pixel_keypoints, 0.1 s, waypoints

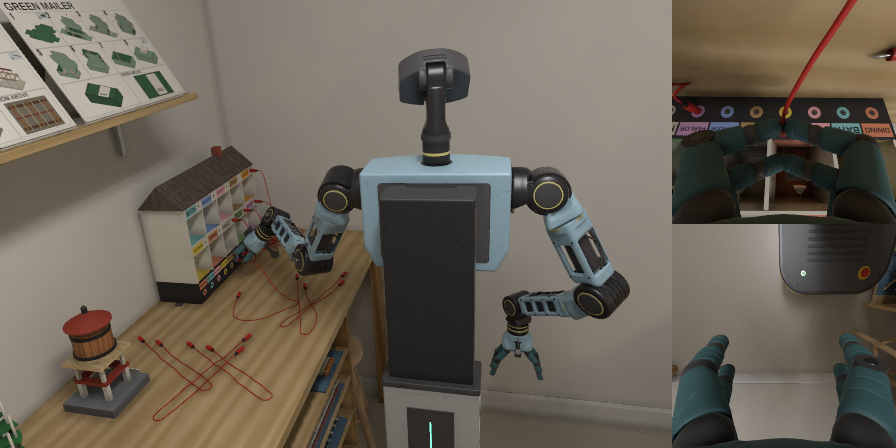R 532 431 1593, 8 93 36, -96 -2 28, 112, tips 19 -66 131, 19 66 131, -19 66 131, -19 -66 131. L -334 121 1862, -64 63 45, -26 37 -89, 2, tips 19 8 109, 19 -10 109, -19 -5 107, -19 5 107. Base. Camera 1681, -8 -93 -36

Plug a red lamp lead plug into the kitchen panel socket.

R679664500m500500500r500500500 L420532508399564510401561505t500493495i500513490m500509493r500491493 B500500500
